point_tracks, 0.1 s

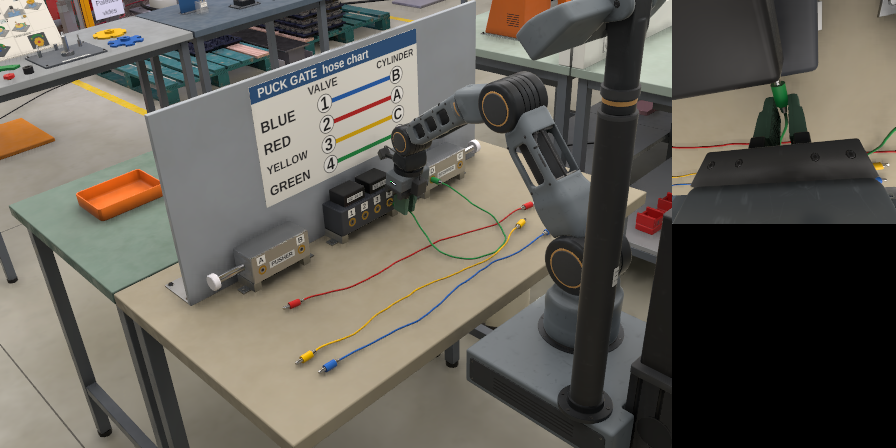R 165 -44 1757, -3 80 60, 74 -39 55, 14. Base. Camera 911, -9 -86 -50
0: (408.0, 162.6, 1.684)
1: (398.7, 207.3, 1.748)
2: (408.3, 202.1, 1.766)
base: (0.000, 0.000, 0.000)

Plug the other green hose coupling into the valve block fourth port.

0: (405.1, 161.3, 1.690)
1: (397.8, 204.8, 1.757)
2: (403.7, 201.7, 1.768)
